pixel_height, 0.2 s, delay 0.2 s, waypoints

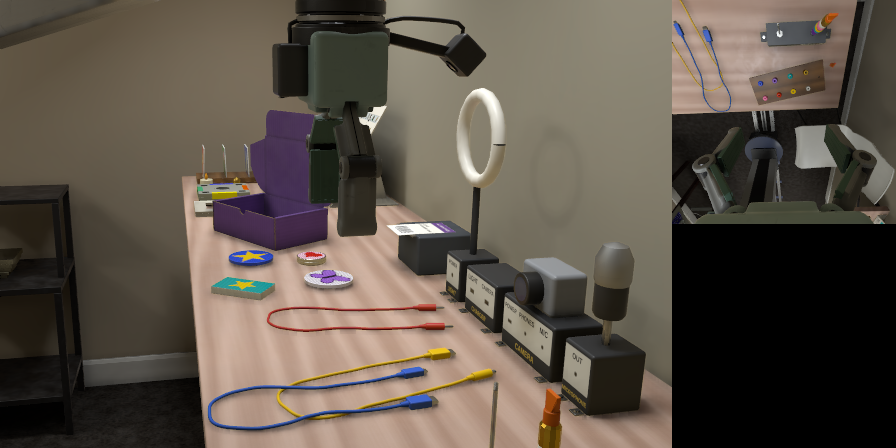R 4 123 519, 0 100 0, 22 0 -98, 96. Base. Camera 408, 0 24 97, 100 -1 0

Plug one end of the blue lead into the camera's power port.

R341219283500500500500 B580500500
